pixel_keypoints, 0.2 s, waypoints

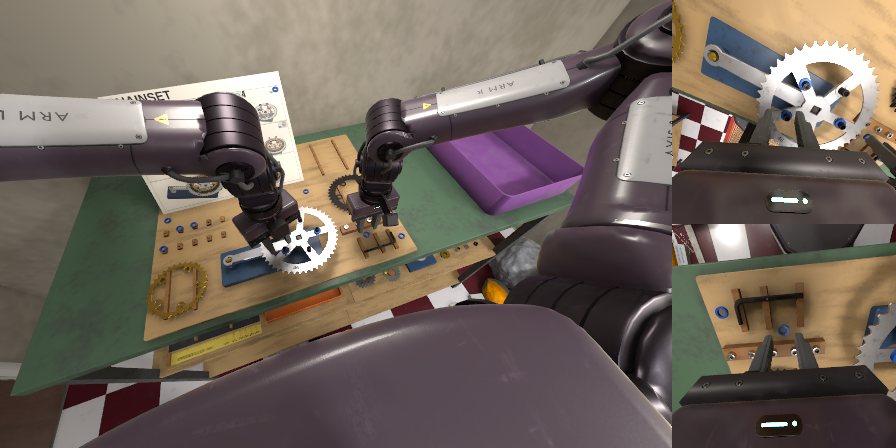R 82 5 590, 0 56 83, -94 27 -19, 30. L -127 42 498, 0 57 82, 75 -54 38, 31. Base. Camera 1387, 0 -56 -83

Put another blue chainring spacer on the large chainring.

R536457504539497503521505503 L407465523433505522416528515 B500500500
